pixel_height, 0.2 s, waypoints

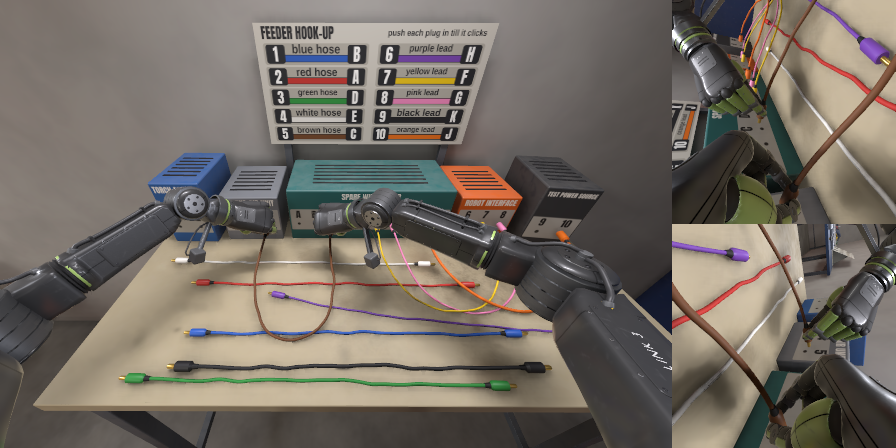R -16 441 528, -1 75 67, -100 0 -2, 4, tips 16 33 125, 16 59 126, 7 45 62, -10 43 55, -22 42 50. L -189 439 525, 0 79 62, -100 0 0, 4, tips 15 -34 124, 16 -60 125, 7 -45 63, -10 -43 56, -22 -42 51. Base. Camera 516, 0 62 79, 100 0 0

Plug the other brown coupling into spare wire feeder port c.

R329231067500500500496t501516495i502484495m500500501r500500500l500500500 L266232066500499500496t501489497i502510497m500500500r499500500l501501501 B500500500
